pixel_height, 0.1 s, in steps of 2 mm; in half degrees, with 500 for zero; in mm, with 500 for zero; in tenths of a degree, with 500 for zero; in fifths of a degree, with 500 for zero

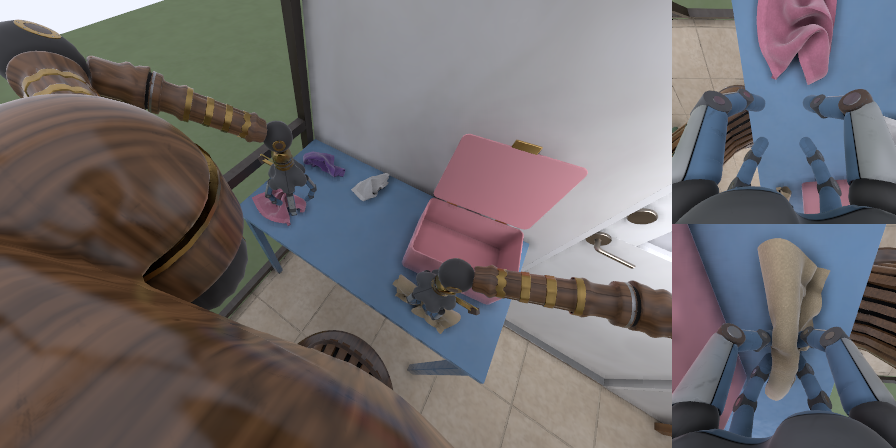R 305 845 219, 4 100 6, -98 5 -17, 28, tips 0 -27 178, 24 2 177, 3 20 177, -27 -3 177. L -161 715 550, 0 100 0, -18 0 98, 80, tips 0 50 179, 49 0 179, 0 -50 178, -50 0 179. Base. Head 35 58. Camera 1684, 0 85 53, 100 0 0

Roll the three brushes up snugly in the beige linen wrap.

R422299417504500497485t500504498i493498497m498492496r506502497 L292199485500500500501t500500500i500500500m500500500r500500500 B500500500 E499500
